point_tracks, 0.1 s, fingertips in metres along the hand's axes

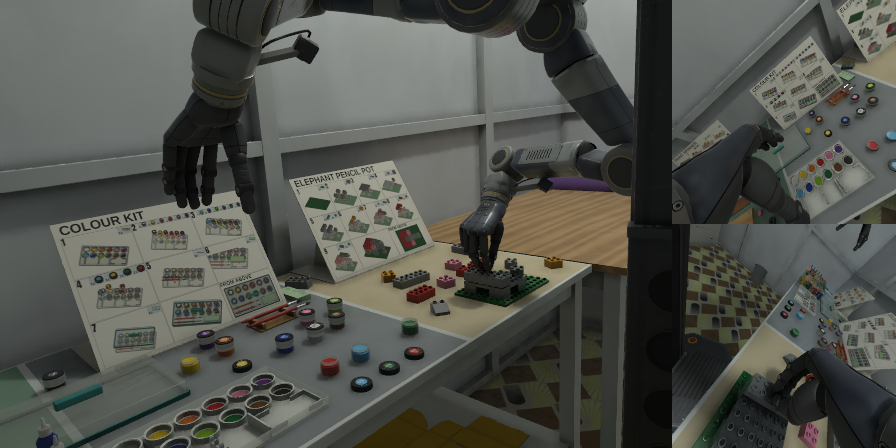R 330 89 1117, 6 98 18, -75 17 -64, 2, tips 15 37 123, 23 54 125, 6 54 124, -10 40 65, -21 39 59. L -140 -29 637, 9 97 21, 65 10 -75, 96, tips 15 12 123, 21 -106 124, 4 -106 125, -13 -107 122, -28 -104 102. Base. Camera 422, -9 -97 -21
0: (485.5, 209.5, 1.095)
1: (488.7, 262.6, 1.124)
2: (483.0, 264.8, 1.110)
3 thumb: (0.015, 0.037, 0.123)
4 index: (0.023, 0.054, 0.125)
5 middle: (0.006, 0.054, 0.124)
6 ring: (-0.010, 0.040, 0.065)
7 little: (-0.021, 0.039, 0.059)
10: (208.7, 100.8, 0.612)
11: (246.8, 202.7, 0.593)
12: (201.1, 196.7, 0.680)
13 thumb: (0.015, 0.012, 0.123)
14 index: (0.021, -0.106, 0.124)
15 middle: (0.004, -0.106, 0.125)
16 ring: (-0.013, -0.107, 0.122)
17 little: (-0.028, -0.104, 0.102)
base: (0.000, 0.000, 0.000)

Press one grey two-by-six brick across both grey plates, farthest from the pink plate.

0: (485.5, 211.9, 1.096)
1: (488.5, 264.9, 1.125)
2: (483.3, 266.9, 1.112)
3 thumb: (0.015, 0.042, 0.122)
4 index: (0.023, 0.053, 0.124)
5 middle: (0.006, 0.053, 0.123)
6 ring: (-0.010, 0.040, 0.064)
7 little: (-0.021, 0.039, 0.058)
10: (208.6, 100.9, 0.612)
11: (246.6, 202.9, 0.593)
12: (200.9, 196.8, 0.680)
